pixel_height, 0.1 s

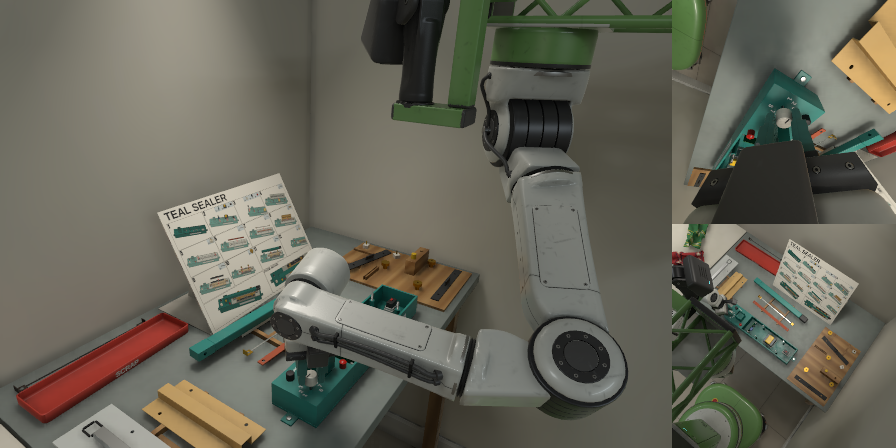R -26 532 617, -5 97 24, -98 0 -21, 23. Base. Camera 617, 1 37 93, 100 -3 0

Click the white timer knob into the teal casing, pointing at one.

R310374083500500500477 B500500500
